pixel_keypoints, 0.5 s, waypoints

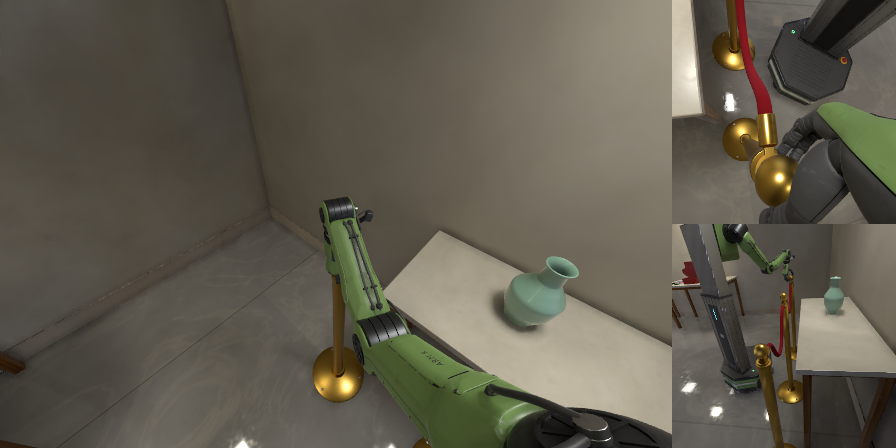R 11 112 771, -7 19 98, 6 98 -19, 58, tips 15 10 124, 24 83 125, 6 83 125, -10 40 66. Base. Camera 1547, 0 -74 -67

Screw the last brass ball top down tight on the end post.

R507551500502538499503571502t500506500i500493500m500493500r500500500 B500500500
